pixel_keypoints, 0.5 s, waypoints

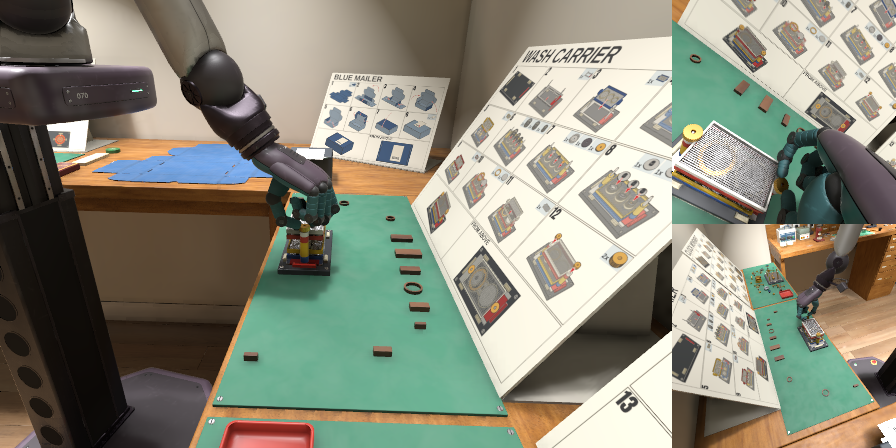R -47 11 571, -2 92 39, 100 5 -6, 1, tips 10 35 107, 26 58 108, 6 44 72, -10 40 64, -22 40 58. Base. Camera 1186, 3 -92 -39

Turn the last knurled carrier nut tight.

R467391501462510500473510501t509504497i494497497m500500500r500500499l500500500 B499500500
